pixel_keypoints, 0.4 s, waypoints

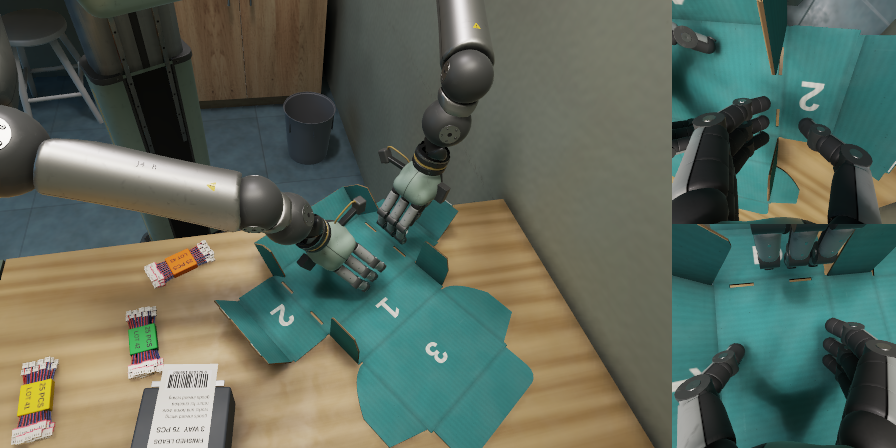R 33 64 840, 45 31 84, 63 56 -54, 88, tips 0 -54 145, 23 52 146, 0 52 147, -23 53 147. L 130 1 865, -20 70 69, 70 -39 60, 32, tips 0 26 145, 23 -23 146, 0 -24 146, -23 -24 147. Base. Camera 1515, 9 -63 -77

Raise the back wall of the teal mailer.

R484530521495529520532582518t500498501i500500500m500500500r500489501 L594448480581509484564527479t500501500i500500500m500500500r500500500 B500500500
